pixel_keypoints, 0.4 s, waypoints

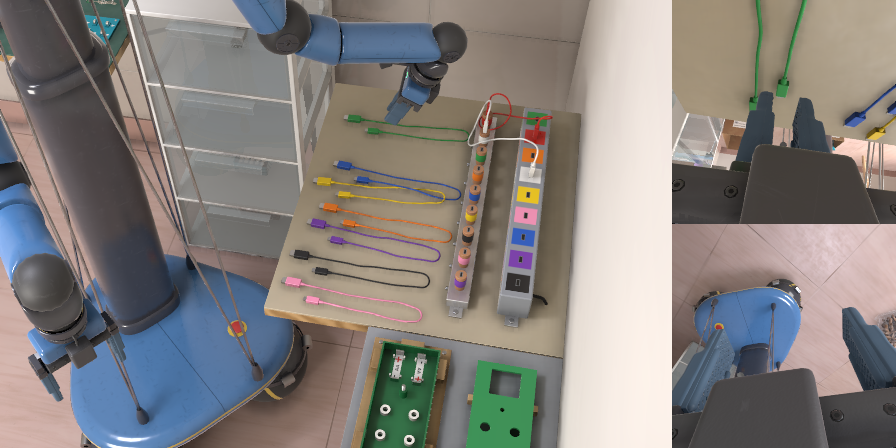R -368 215 1340, 4 63 78, -79 50 -37, 94. L 120 -229 1880, -40 50 77, -21 77 -61, 20. Base. Camera 1387, -3 -63 -78

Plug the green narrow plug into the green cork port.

R230650500 L572307526537363521540344521 B500500500
